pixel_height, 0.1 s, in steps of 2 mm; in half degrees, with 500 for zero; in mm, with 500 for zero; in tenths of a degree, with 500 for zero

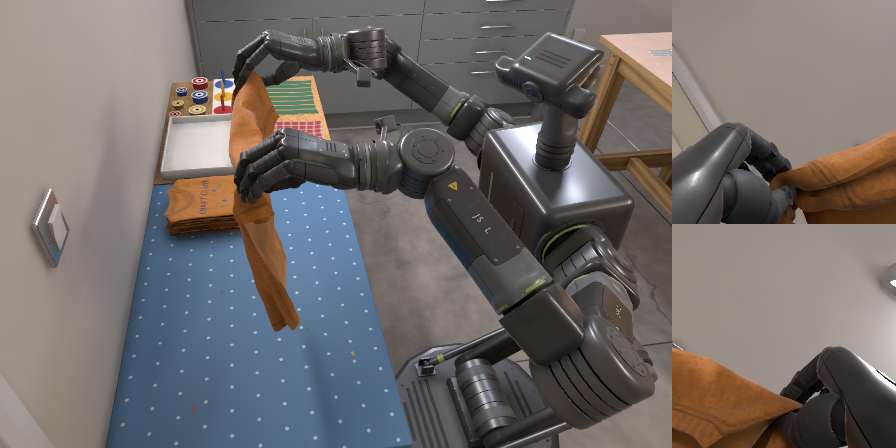R -147 412 824, -76 62 -19, -60 -79 -15, 0, tips 11 47 122, 17 55 125, 3 56 126, -12 49 122, -27 51 110. L -101 412 540, -79 62 -6, 61 79 5, 0, tips 15 -45 122, 21 -59 126, 4 -58 124, -12 -52 122, -28 -55 109. Base. Camera 1714, 1 66 75, 100 -2 0

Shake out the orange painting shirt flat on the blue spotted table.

R244084651500500500500t508525487i503482492m502489495l500500500 L250185652500500500500t505475487i499520492m501507497r500499500l500499500 B500500500
